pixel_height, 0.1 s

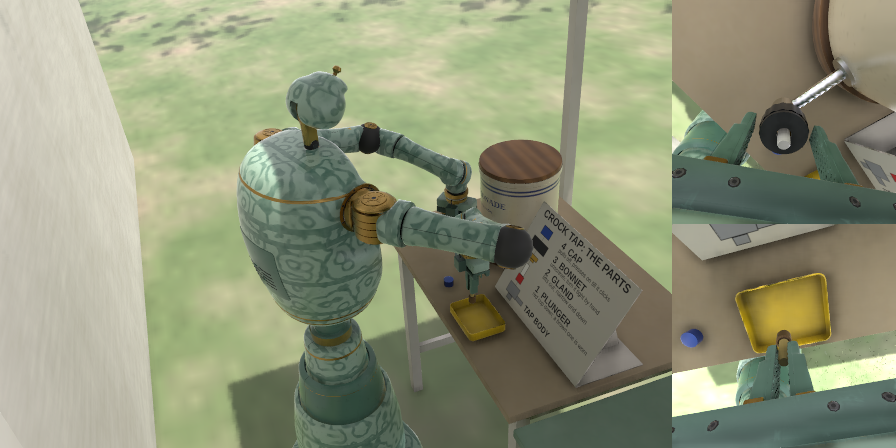R 214 1214 1393, -1 100 0, 29 0 -96, 10. L 215 1214 1656, 0 100 0, 84 0 -54, 61. Base. Camera 1341, -7 56 82, 99 13 0

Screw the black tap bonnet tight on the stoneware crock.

R471286127500500500490 L457230128500444500500 B500500500
